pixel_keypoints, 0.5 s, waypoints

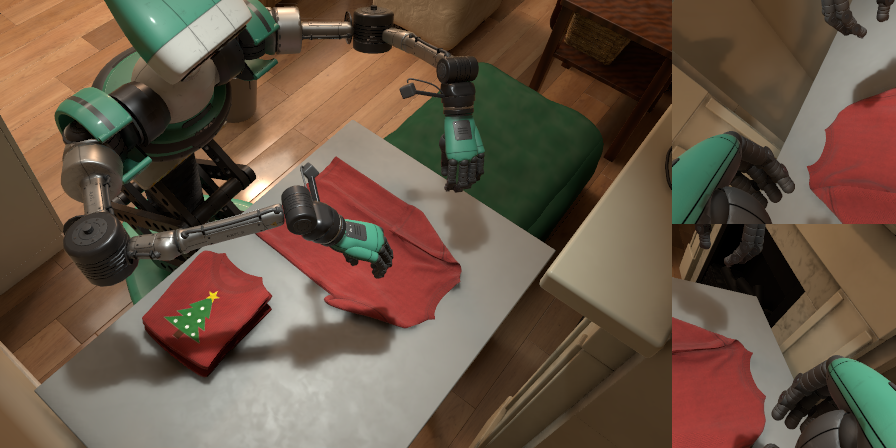R 53 67 1149, 5 57 82, 100 -8 0, 21, tips 15 29 124, 21 65 125, 4 65 125, -12 66 122, -27 68 109. L 233 -95 1268, -2 64 77, -16 -76 63, 28, tips 15 -26 124, 21 -68 125, 4 -68 125, -12 -68 122, -28 -70 109. Base. Camera 1952, 5 -56 -83

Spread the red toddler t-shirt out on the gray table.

R518519547510582534527562548t500499500i500501501m500500500r500500500l500500500 L618372526612418527606445527t500501500i500500500m500500500r500500500l500500500 B500500500
